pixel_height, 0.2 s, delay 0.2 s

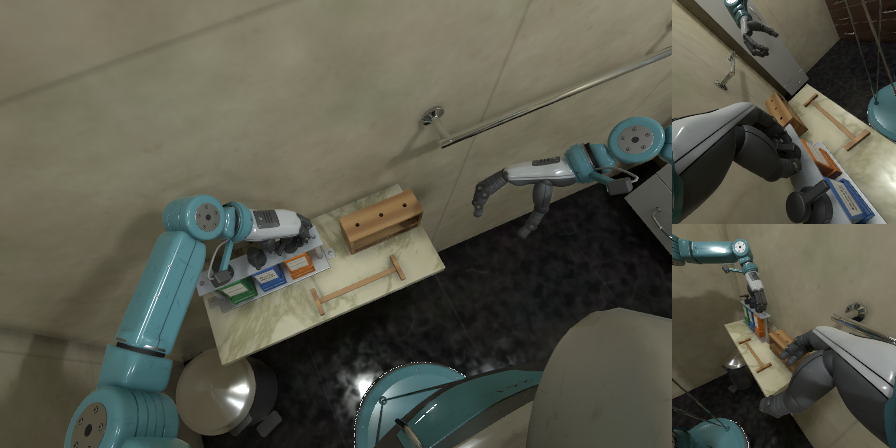R 244 668 289, -34 77 -54, -84 0 54, 66, tips 15 6 124, 21 87 125, 4 88 125. L -144 711 269, 0 100 2, -93 1 -37, 26, tips 16 -26 124, 21 -67 125, 4 -68 125. Base. Camera 859, -7 92 40, 100 7 0

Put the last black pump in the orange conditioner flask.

R500219191500500500501t500500500i500500500m500500500 L288243148500517500485t500495499i500503499m501503499 B500500500
